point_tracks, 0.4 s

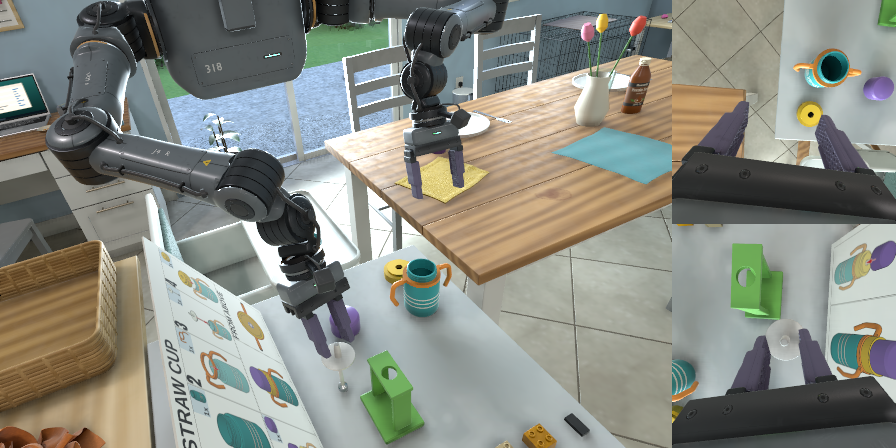R -3 184 675, 33 91 24, -79 41 -45, 36. L 203 -75 852, 20 94 29, -94 26 -21, 80. Camera 651, -10 -82 -56
0: (306.7, 272.4, 0.646)
1: (347.1, 330.3, 0.688)
2: (319.0, 349.2, 0.662)
10: (428.8, 125.1, 0.817)
11: (414.0, 191.8, 0.841)
12: (459.1, 179.5, 0.862)

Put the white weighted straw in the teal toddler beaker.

0: (309.2, 279.9, 0.650)
1: (340.7, 343.0, 0.683)
2: (330.7, 349.9, 0.674)
10: (428.8, 125.1, 0.817)
11: (414.0, 191.8, 0.841)
12: (459.0, 179.5, 0.862)
